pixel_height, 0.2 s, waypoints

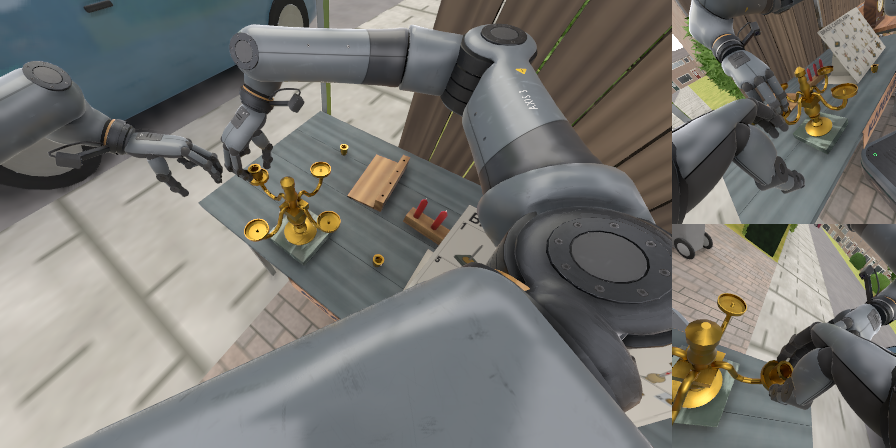R -189 389 385, 3 100 -1, -79 2 -61, 33, tips 17 22 123, 26 72 125, 6 71 124, -13 40 67. L -314 395 346, 27 95 -16, -90 20 -38, 67, tips 17 -5 124, 27 -88 125, 6 -88 125, -13 -41 67. Base. Head -23 59. Camera 600, 0 86 51, 100 0 0

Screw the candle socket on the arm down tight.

R255168210498445500499t500501500i501500500m500500500r500500500 L199182205500500500501t500500500i500500500m500500500r500500499 B500500500
